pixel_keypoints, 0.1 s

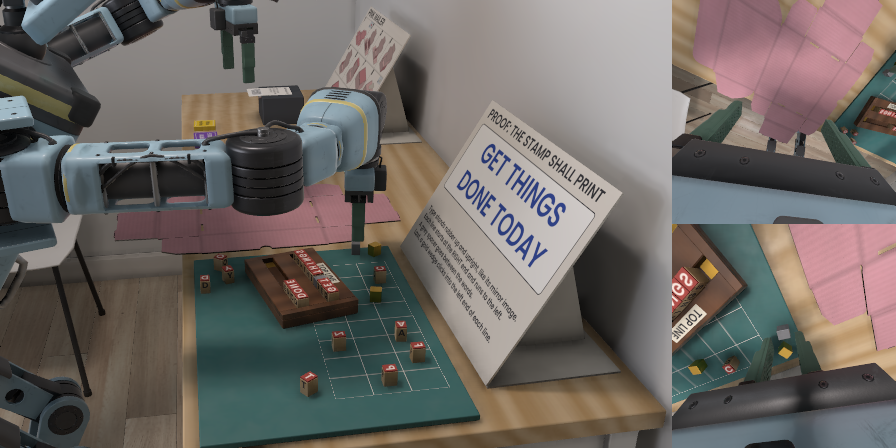R 37 9 1344, -1 91 42, 2 -42 91, 30. L -184 -291 1477, -1 91 41, 42 38 -83, 110. Base. Camera 620, 1 -91 -41

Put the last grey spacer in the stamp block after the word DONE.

R522415503522522503522503503 L399171500
